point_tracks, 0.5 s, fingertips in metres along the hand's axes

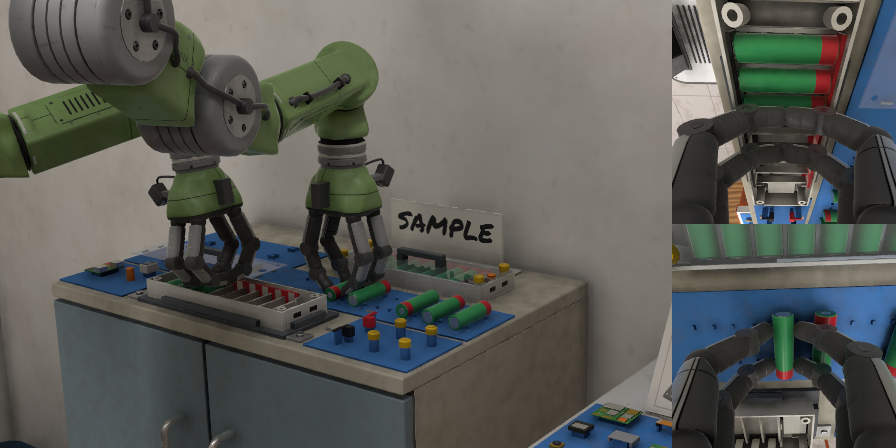R 14 72 1384, 4 97 24, 76 13 -64, 16, tips 18 -16 147, 18 16 147, -18 16 146, -18 -16 146. L -145 78 1372, 17 98 14, 64 -22 73, 0, tips 18 6 128, 18 -5 128, -18 -6 130, -18 6 130. Base. Camera 427, -4 -97 -24
0: (342.4, 186.6, 1.355)
1: (334.8, 277.6, 1.396)
2: (356.9, 282.3, 1.372)
3 thumb: (0.018, -0.016, 0.147)
4 index: (0.018, 0.016, 0.147)
5 middle: (-0.018, 0.016, 0.146)
6 ring: (-0.018, -0.016, 0.146)
10: (200.6, 191.3, 1.355)
11: (224.3, 283.6, 1.379)
12: (212.7, 287.7, 1.365)
13 thumb: (0.018, 0.006, 0.128)
14 index: (0.018, -0.005, 0.128)
15 middle: (-0.018, -0.006, 0.130)
16 ring: (-0.018, 0.006, 0.130)
base: (0.000, 0.000, 0.000)

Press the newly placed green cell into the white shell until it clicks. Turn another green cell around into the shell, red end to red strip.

0: (342.9, 187.0, 1.356)
1: (340.2, 279.0, 1.391)
2: (352.4, 281.6, 1.379)
3 thumb: (0.018, -0.013, 0.146)
4 index: (0.018, 0.012, 0.145)
5 middle: (-0.018, 0.012, 0.146)
6 ring: (-0.018, -0.011, 0.146)
10: (194.0, 180.3, 1.358)
11: (217.6, 272.9, 1.381)
12: (206.0, 276.8, 1.366)
13 thumb: (0.018, 0.001, 0.127)
14 index: (0.018, 0.004, 0.124)
15 middle: (-0.018, 0.005, 0.124)
16 ring: (-0.018, -0.005, 0.124)
